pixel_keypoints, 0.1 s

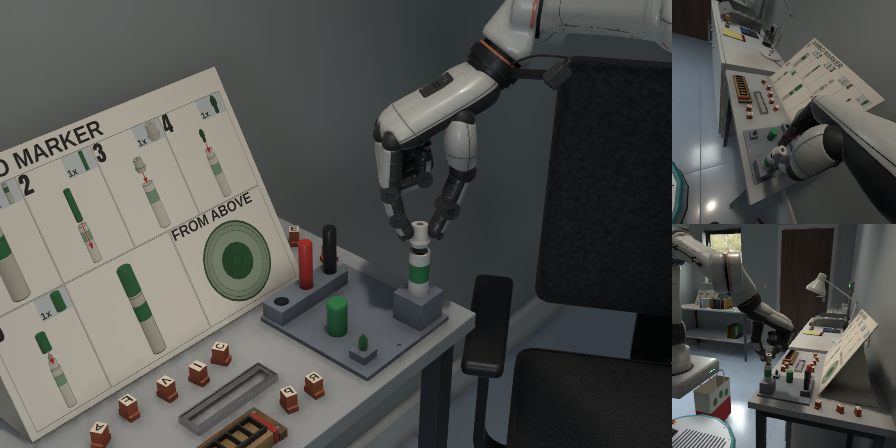R 100 0 1255, -2 93 38, -99 3 -13, 4, tips 22 48 176, 23 83 178, 9 64 89, -14 61 79, -31 59 72. Camera 812, -1 -85 -53

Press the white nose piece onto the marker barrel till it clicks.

R588355500591498500574499500t500512496i502488496m500500500r500500500l501500500
